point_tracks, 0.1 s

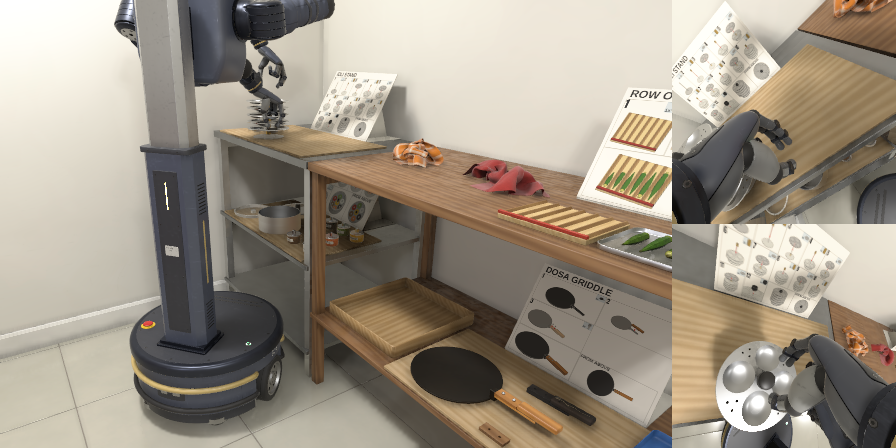R -263 -560 1898, -22 93 30, 97 16 20, 51, tips 14 14 124, 24 80 125, 7 80 125, -10 40 65, -22 39 59. L -233 -369 1765, -1 94 33, -86 16 -49, 22, tips 15 -28 124, 23 -65 126, 6 -65 125, -10 -40 66, -21 -39 59. Base. Camera 1168, 2 -95 -33
0: (274.2, 50.5, 1.862)
1: (259.8, 79.9, 1.891)
2: (277.6, 83.9, 1.905)
3: (0.014, 0.014, 0.124)
4: (0.024, 0.080, 0.125)
5: (0.007, 0.080, 0.125)
6: (-0.010, 0.040, 0.065)
7: (-0.022, 0.039, 0.059)
10: (270.9, 89.2, 1.725)
11: (266.7, 123.3, 1.754)
12: (277.1, 122.7, 1.775)
13: (0.015, -0.028, 0.124)
14: (0.023, -0.065, 0.126)
15: (0.006, -0.065, 0.125)
16: (-0.010, -0.040, 0.066)
17: (-0.021, -0.039, 0.059)
base: (0.000, 0.000, 0.000)

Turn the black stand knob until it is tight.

0: (283.5, 47.2, 1.849)
1: (268.9, 76.8, 1.877)
2: (286.8, 80.8, 1.890)
3: (0.014, 0.013, 0.124)
5: (0.007, 0.079, 0.125)
6: (-0.010, 0.040, 0.066)
7: (-0.021, 0.039, 0.059)
10: (271.1, 89.3, 1.725)
11: (266.8, 123.4, 1.754)
12: (277.3, 122.7, 1.775)
13: (0.015, -0.028, 0.125)
14: (0.023, -0.066, 0.126)
15: (0.006, -0.065, 0.126)
